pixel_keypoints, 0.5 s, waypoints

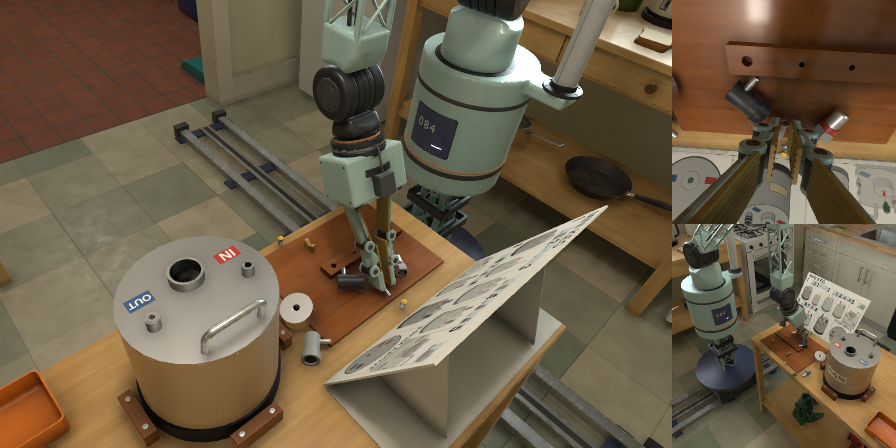R 83 92 901, 19 90 39, 79 -38 49, 12. Camera 720, 9 -72 -69

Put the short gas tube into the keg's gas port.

R529424371531529388534520391
